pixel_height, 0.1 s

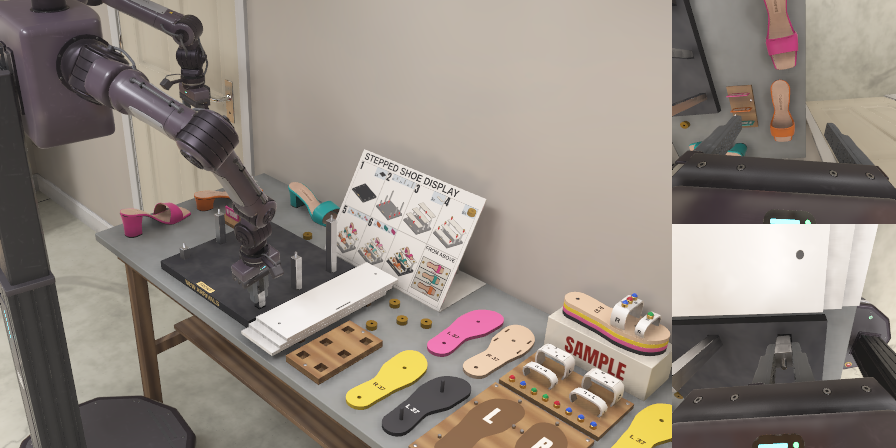R -179 1043 1570, 1 97 22, -72 16 -68, 19. L -405 837 2157, 1 100 0, -56 0 83, 110. Base. Camera 1106, 0 48 88, 100 -1 0

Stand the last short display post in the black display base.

R258294062500500500481 L196124269 B500500500
